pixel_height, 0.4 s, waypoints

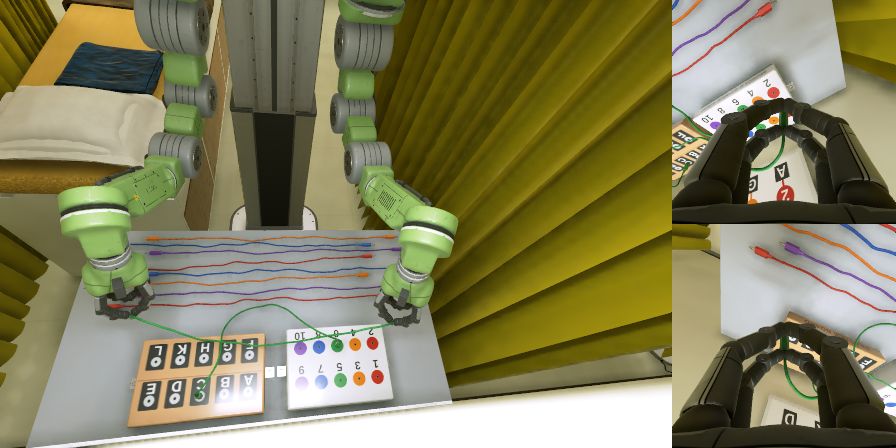R -307 675 195, -11 97 -23, 87 21 45, 0, tips 18 -3 145, 18 6 146, -18 8 147, -18 -7 147. L 233 643 195, 9 97 -21, 90 -17 -40, 0, tips 18 5 145, 18 -4 146, -18 -8 147, -18 8 147. Base. Camera 851, 14 84 53, 99 -16 0

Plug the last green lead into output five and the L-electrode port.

R130319182478526471500t500535472i500452455m500450453r500550453 L372337203474478526500t500469477i500543463m500546461r500454461 B500500500
